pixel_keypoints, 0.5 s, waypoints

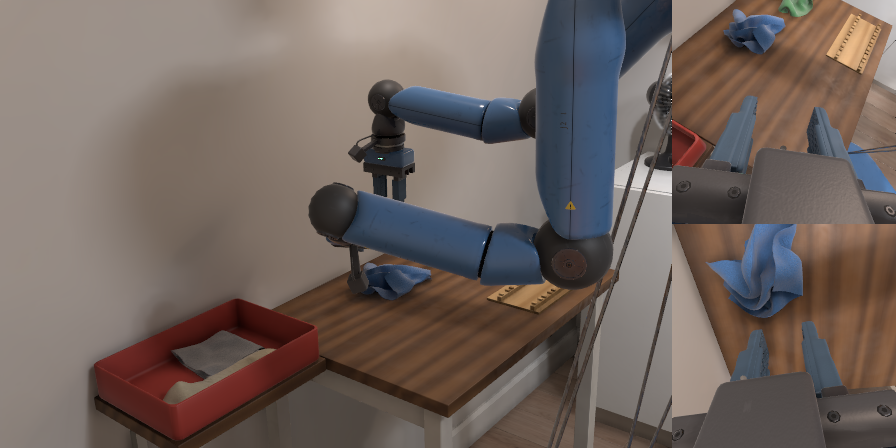R 112 -38 1620, 5 94 35, 79 17 -58, 33. L 68 32 1295, 31 22 92, 94 5 -33, 48. Base. Camera 702, -5 -94 -33

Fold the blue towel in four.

R548470531541545530559554527 L521613534564628529526620531 B500500500
